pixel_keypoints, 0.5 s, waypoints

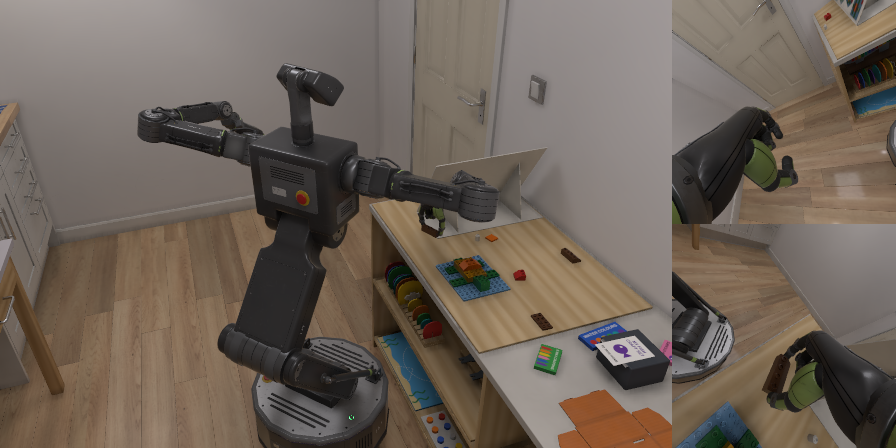R 312 11 1857, 5 85 53, -65 -37 67, 39, tips 15 9 124, 15 82 125, 6 45 62, -10 42 56, -22 41 51. L -304 -265 2147, 5 84 54, -82 34 -46, 18, tips 17 -24 106, 17 -70 108, 7 -44 74, -10 -40 66, -21 -39 59. Base. Camera 1118, -5 -85 -52

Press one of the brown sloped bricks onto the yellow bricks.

R595456500599507503589500498t501520498i502482498m500500500r499500501l500500500 L415350501414397499425391502t500500501i500500500m500500500r500500500l500500500 B481450534
